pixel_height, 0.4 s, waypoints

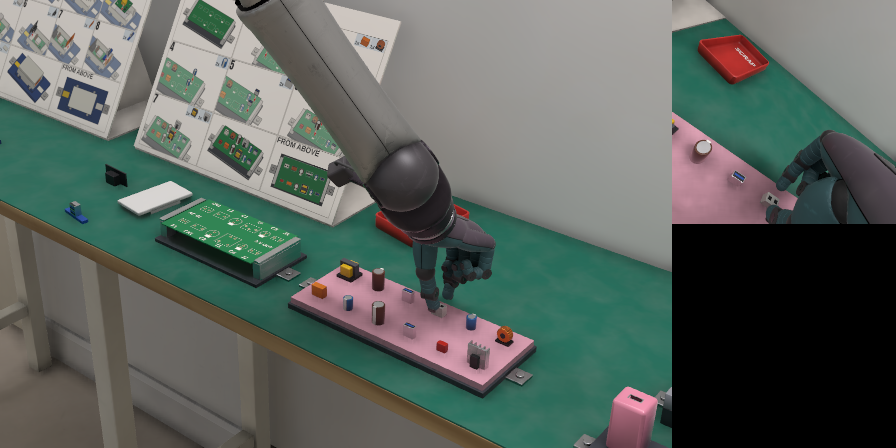R 127 682 1077, 0 100 0, 63 0 77, 7, tips 15 31 125, 16 62 125, 6 44 74, -10 40 66, -21 39 60. Camera 726, 0 48 88, 100 0 0

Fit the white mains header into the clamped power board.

R440304029500500500499t500500500i500501500m500500500r500500500l500500499
